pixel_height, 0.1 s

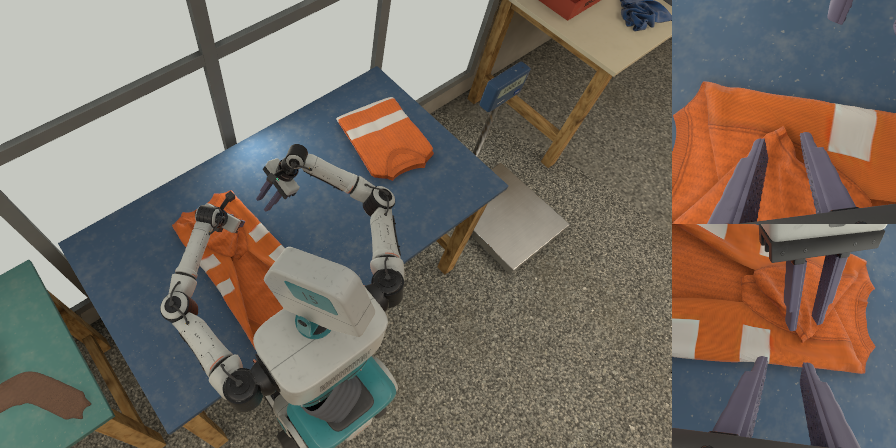R -207 1539 949, -46 88 -12, -60 -21 78, 36. L -314 1626 926, 17 88 45, 88 7 -47, 36. Base. Camera 1684, 2 87 49, 100 -3 0

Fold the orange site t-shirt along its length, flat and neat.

R263202146 L234219068500501500500
